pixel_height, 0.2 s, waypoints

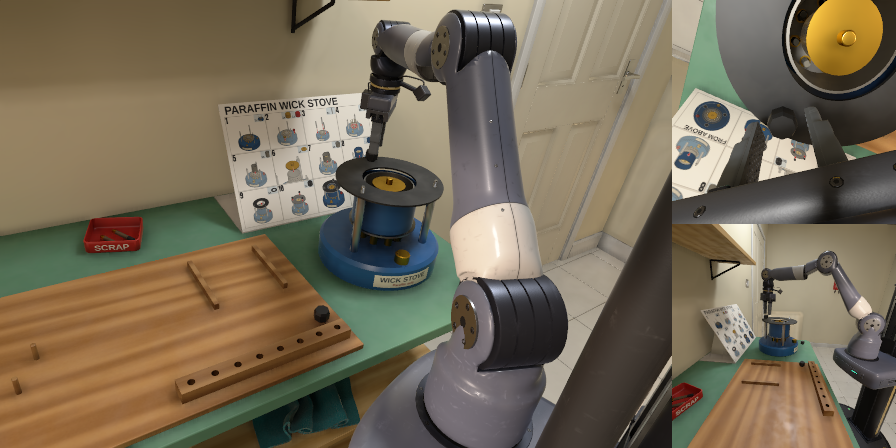R 132 410 1040, 0 100 0, -26 0 -97, 40. Base. Camera 650, 5 51 86, 99 -10 0

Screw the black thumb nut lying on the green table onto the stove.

R388140258500491499500 B500500500
